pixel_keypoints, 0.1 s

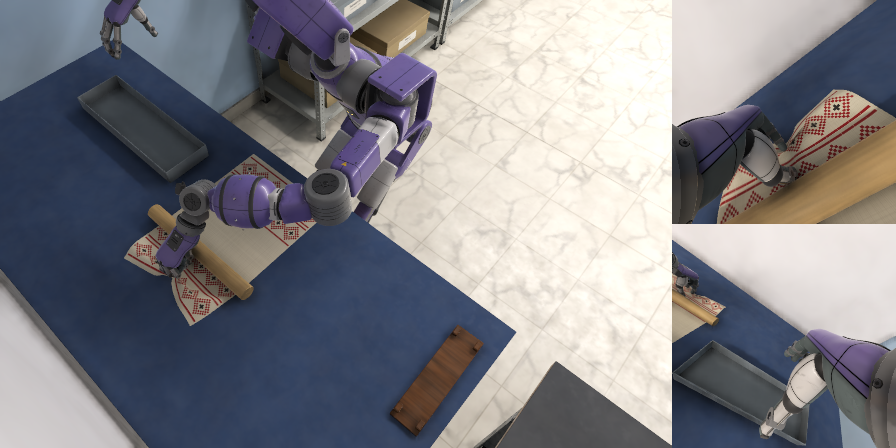R -517 -466 1299, 0 55 83, -68 61 -41, 96, tips 15 -12 123, 21 106 124, 4 106 125, -13 107 122. L -382 106 1240, 0 56 83, 67 -62 41, 16, tips 15 -25 124, 15 -69 126, 6 -44 75, -9 -40 66. Base. Camera 1107, 0 -55 -83

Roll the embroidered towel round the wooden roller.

R283165500 L332524503350556501341568504t500496500i501506499m501500500r500501501
